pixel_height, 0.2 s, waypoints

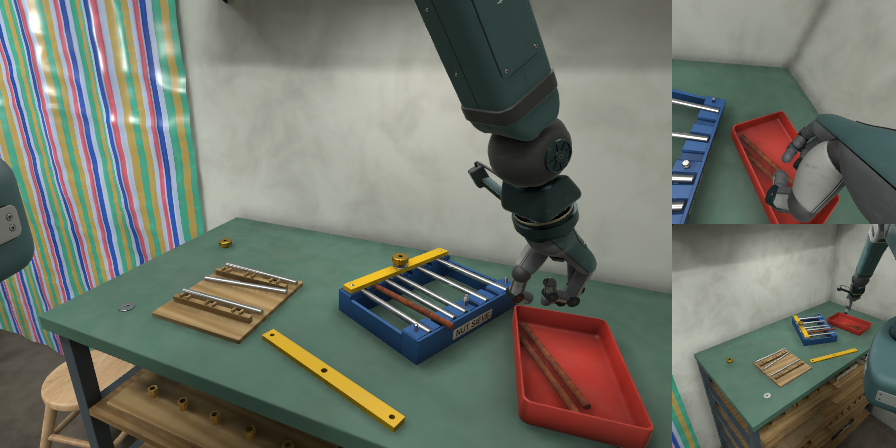R 263 295 469, -19 97 12, 98 17 14, 6, tips 17 32 106, 18 62 108, 7 44 73. Base. Camera 393, 0 36 93, 100 0 0

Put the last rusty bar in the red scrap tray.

R469287099497469484498t500502499i501496499m500500500 B500500500
